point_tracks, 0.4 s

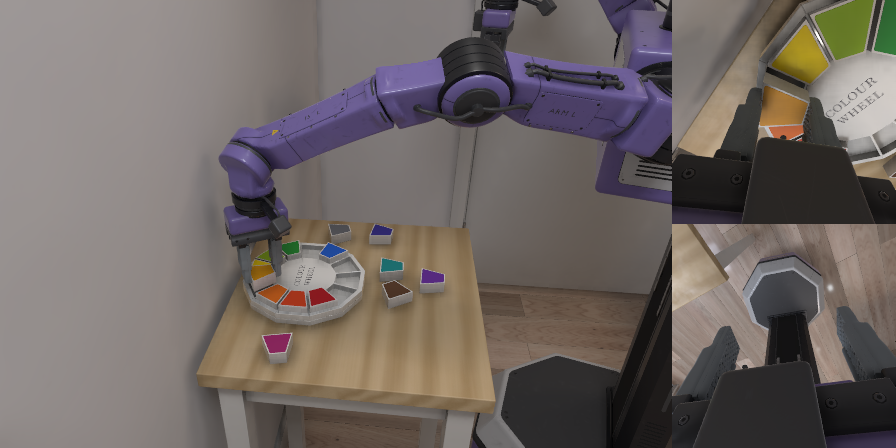R 318 -313 1108, 1 85 52, 40 -48 78, 94. L -127 78 925, 1 86 52, 93 -20 31, 41. Camera 606, -1 -85 -52
0: (499.4, 7.8, 1.045)
1: (485.6, 77.6, 1.063)
2: (495.3, 63.0, 1.152)
10: (254.4, 207.8, 0.863)
11: (277.6, 264.9, 0.935)
12: (243.0, 273.0, 0.916)

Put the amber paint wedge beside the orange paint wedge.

0: (499.5, 7.8, 1.045)
1: (485.7, 77.5, 1.063)
2: (495.4, 63.0, 1.152)
10: (255.3, 214.3, 0.870)
11: (274.5, 271.4, 0.940)
12: (247.6, 277.8, 0.925)
